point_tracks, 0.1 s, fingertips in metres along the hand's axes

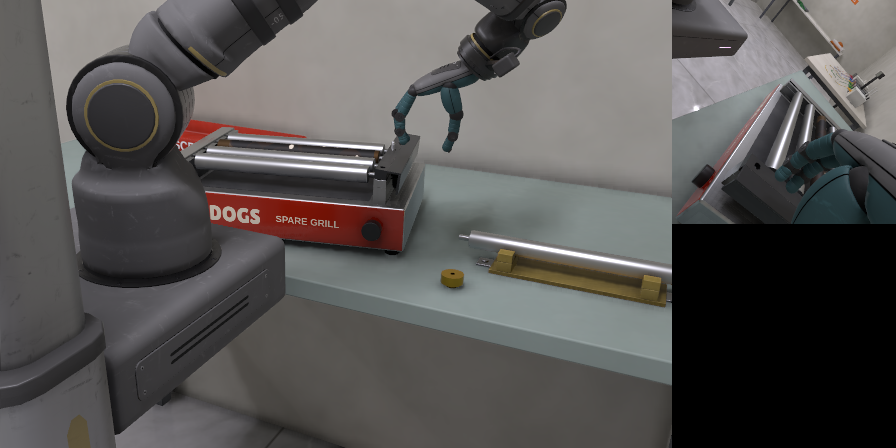R 123 -115 935, -9 92 39, -93 -21 30, 48, tips 12 9 104, 18 69 105, 3 70 106. Base. Camera 398, 1 -93 -36
0: (437.4, 49.9, 0.889)
1: (448.9, 143.5, 0.925)
2: (401.0, 134.7, 0.946)
3 thumb: (0.012, 0.009, 0.104)
4 index: (0.018, 0.069, 0.105)
5 middle: (0.003, 0.070, 0.106)
base: (0.000, 0.000, 0.000)

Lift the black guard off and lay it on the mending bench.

0: (423.8, 45.8, 0.943)
1: (432.6, 134.3, 0.982)
2: (386.7, 125.4, 0.997)
3 thumb: (0.013, 0.009, 0.104)
4 index: (0.018, 0.070, 0.105)
5 middle: (0.003, 0.069, 0.105)
